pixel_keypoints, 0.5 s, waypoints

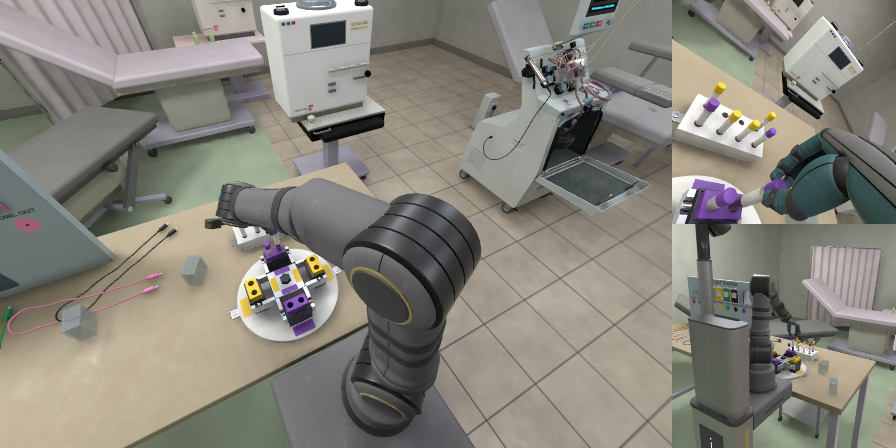R -154 9 650, 3 65 76, 9 -76 64, 9, tips 13 29 105, 18 50 105, 3 50 106. Base. Camera 672, 0 -66 -75

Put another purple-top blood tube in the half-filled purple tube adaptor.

R429475565438528561440519551t500500500 B500500500
